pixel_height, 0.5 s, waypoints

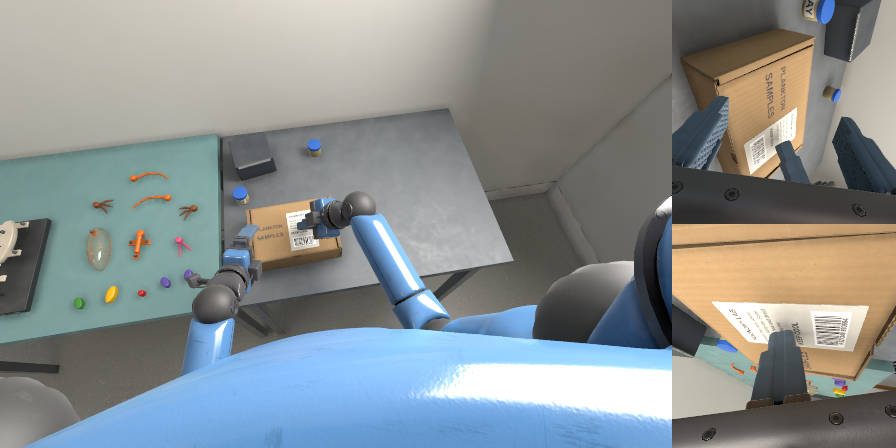R -87 796 386, -62 77 18, 12 32 -94, 0. L -203 744 299, 6 64 76, 5 -76 64, 94. Base. Camera 892, 0 90 44, 100 0 0

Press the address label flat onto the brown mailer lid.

R305237087 L252247148500500500500 B500500500
